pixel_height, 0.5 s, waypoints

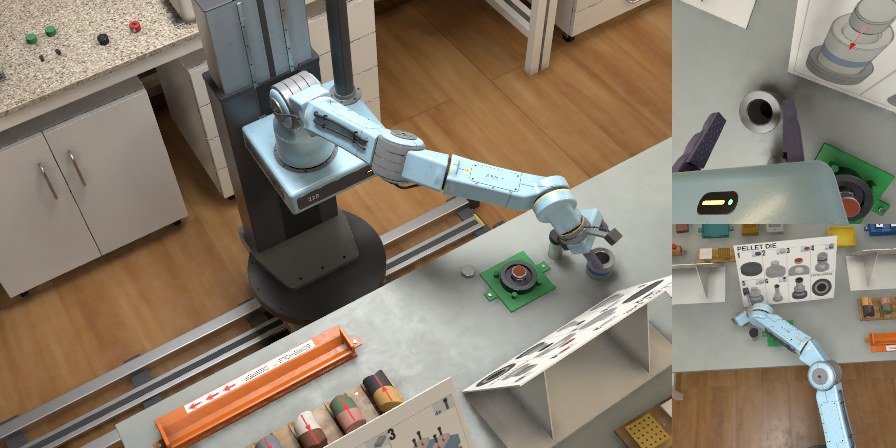R 429 1572 1112, 54 80 -27, -44 0 -90, 72. Camera 1649, -6 78 62, 100 8 0

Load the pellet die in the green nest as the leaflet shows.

R596269040500500500496
